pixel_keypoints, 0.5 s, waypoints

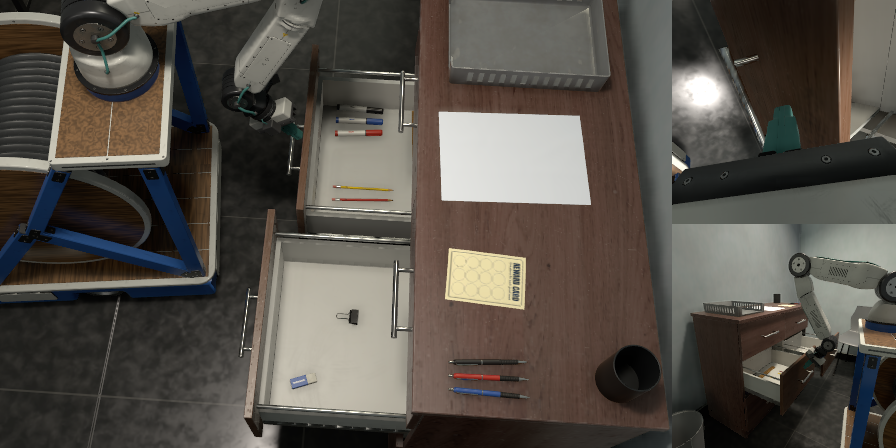R -100 -231 1883, 58 38 72, 81 -20 -55, 0. Camera 2155, 1 -42 -91

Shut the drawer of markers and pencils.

R459335502486370501495365498
